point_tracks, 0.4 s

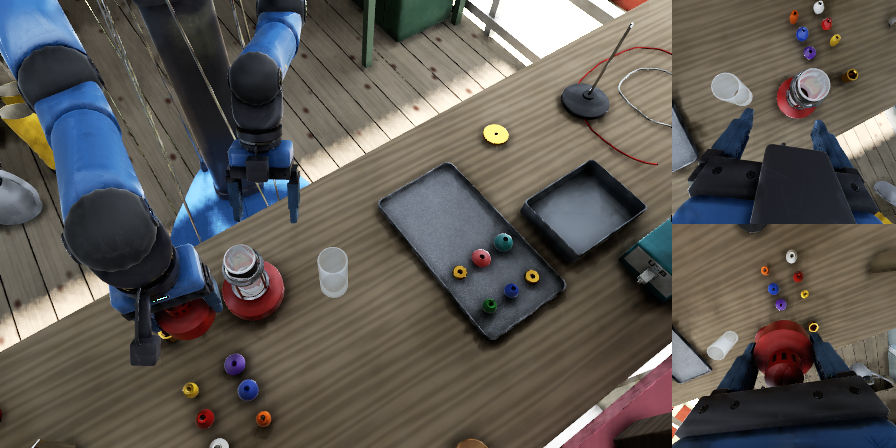R -198 112 625, 2 48 88, -94 30 -14, 70. L -118 -19 808, 0 86 51, -100 -3 4, 84. Base. Camera 878, -2 -49 -87
0: (151.5, 273.0, 0.519)
1: (217.8, 297.5, 0.631)
2: (149.3, 319.8, 0.618)
10: (259.9, 144.7, 0.747)
11: (234.9, 210.8, 0.810)
12: (295.9, 212.5, 0.806)
base: (0.000, 0.000, 0.000)

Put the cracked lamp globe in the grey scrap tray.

0: (139.0, 284.2, 0.499)
1: (206.6, 310.1, 0.610)
2: (142.1, 329.6, 0.599)
10: (234.8, 162.4, 0.729)
11: (207.1, 229.5, 0.785)
12: (269.4, 235.0, 0.778)
